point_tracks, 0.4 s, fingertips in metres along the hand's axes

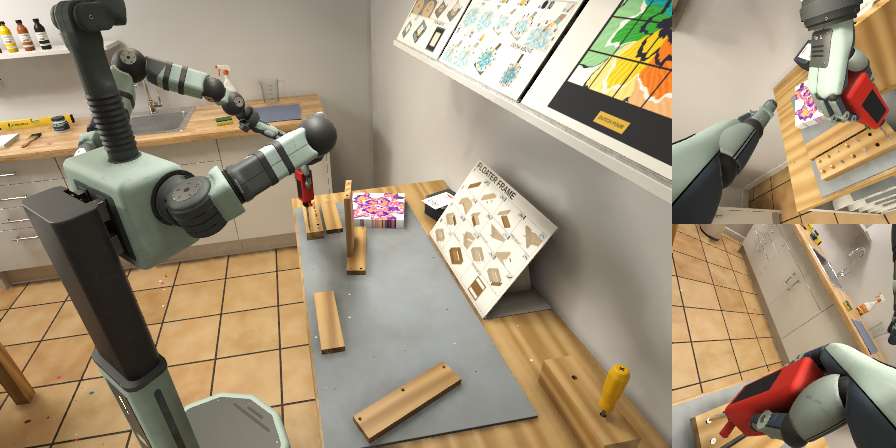R -105 -131 1362, 5 86 51, -62 -37 70, 35, tips 15 13 104, 17 61 105, 4 61 105, -10 59 102. L -210 -236 1383, 6 85 52, -90 27 -35, 25, tips 47 -87 63, 23 -120 81, 4 -129 86, -15 -122 82. Base. Camera 816, -7 -85 -53
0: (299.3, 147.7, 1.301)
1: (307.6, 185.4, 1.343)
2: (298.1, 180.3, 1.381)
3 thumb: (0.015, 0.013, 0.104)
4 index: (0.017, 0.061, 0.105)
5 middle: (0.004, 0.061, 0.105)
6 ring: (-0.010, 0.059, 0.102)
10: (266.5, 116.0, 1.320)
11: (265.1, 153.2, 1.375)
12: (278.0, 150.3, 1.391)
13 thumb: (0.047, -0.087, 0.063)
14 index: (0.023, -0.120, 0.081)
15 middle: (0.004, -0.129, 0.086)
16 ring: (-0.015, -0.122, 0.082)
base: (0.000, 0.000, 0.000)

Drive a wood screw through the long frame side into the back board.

0: (299.4, 149.5, 1.303)
1: (306.4, 186.4, 1.350)
2: (299.5, 182.6, 1.378)
3 thumb: (0.020, 0.066, 0.075)
4 index: (0.017, 0.029, 0.091)
5 middle: (0.004, 0.044, 0.099)
6 ring: (-0.009, 0.051, 0.100)
10: (266.4, 116.0, 1.320)
11: (265.1, 153.2, 1.375)
12: (278.0, 150.3, 1.390)
